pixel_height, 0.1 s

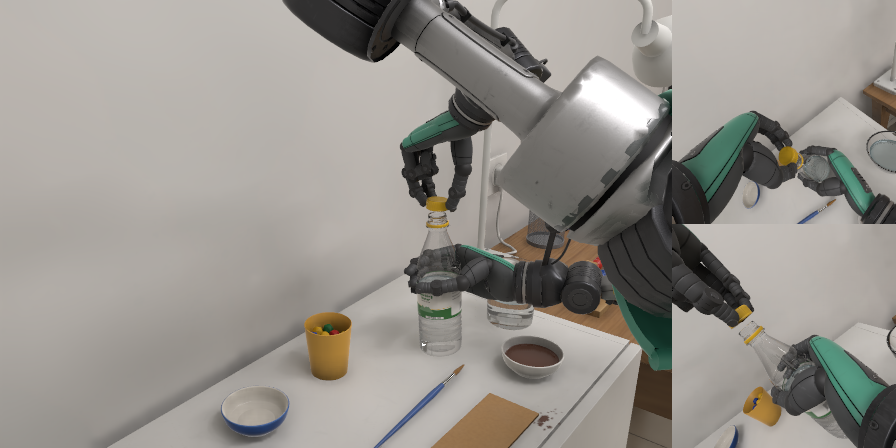R 108 430 877, -96 18 -23, -25 -9 96, 20, tips 16 25 122, 21 64 124, 5 56 124, -12 63 119, -28 83 110. L 134 311 889, 0 100 1, 70 1 -72, 24, tips 15 -25 124, 24 -63 125, 6 -65 125, -10 -43 56, -22 -42 51. Camera 548, -1 36 93, 100 2 0

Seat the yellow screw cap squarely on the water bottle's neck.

R417280114500500500485t500521495i499489497m500491495r500496498l500501500 L436198234501500499485t501487497i500507498m500507498r500500500l501500500
